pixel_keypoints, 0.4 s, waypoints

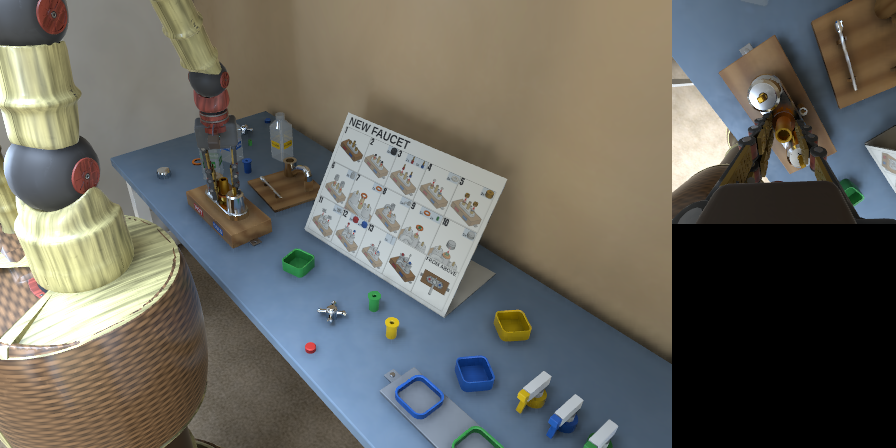R -271 -88 1341, 0 81 58, 98 -10 14, 34. Base. Camera 809, 0 -81 -59

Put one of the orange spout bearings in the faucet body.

R383387506380453507399451506 B500499500
